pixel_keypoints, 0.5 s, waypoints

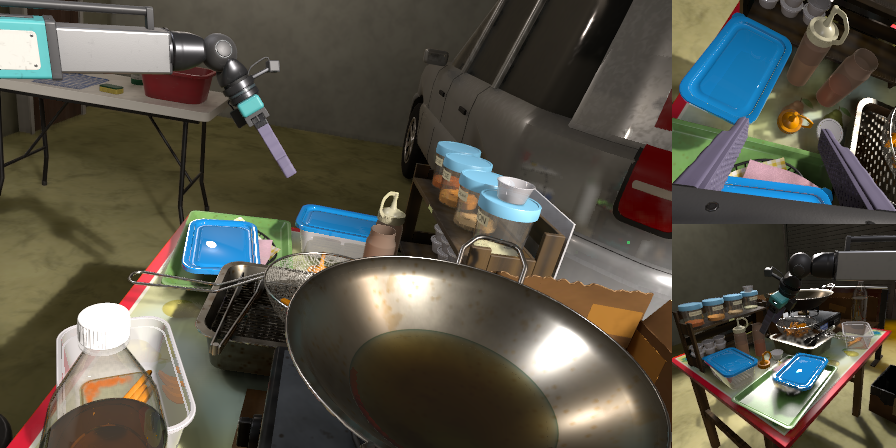R -108 -124 1102, 47 81 34, 20 28 -94, 80. Camera 565, 16 -91 -38

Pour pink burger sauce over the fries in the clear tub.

R465379452491445455494465451
